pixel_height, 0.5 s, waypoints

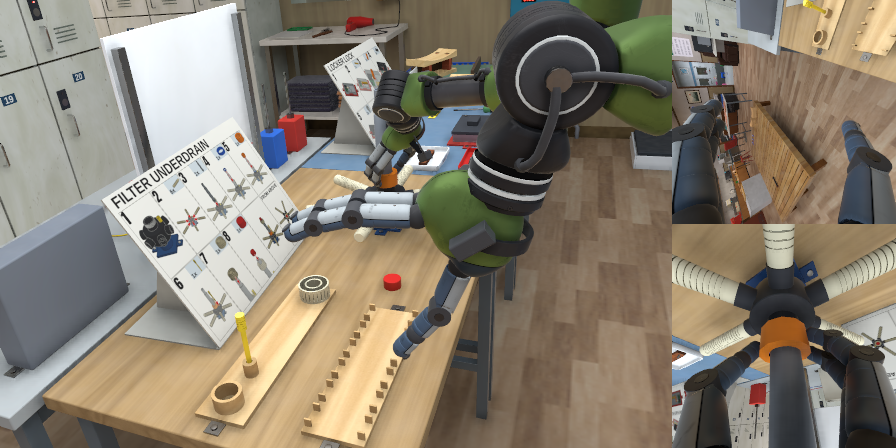R 63 470 1144, -32 88 34, -75 -2 -67, 45, tips 0 -32 145, 12 31 147, -12 30 146. L -8 274 418, -81 56 17, 55 83 -12, 126, tips 0 75 145, 12 -74 147, -12 -74 147. Base. Camera 590, -4 45 89, 100 10 0

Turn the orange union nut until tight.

R385173120501607499485t500521494i500486497m500485496 L356284316i500500500m500500500 B500500500
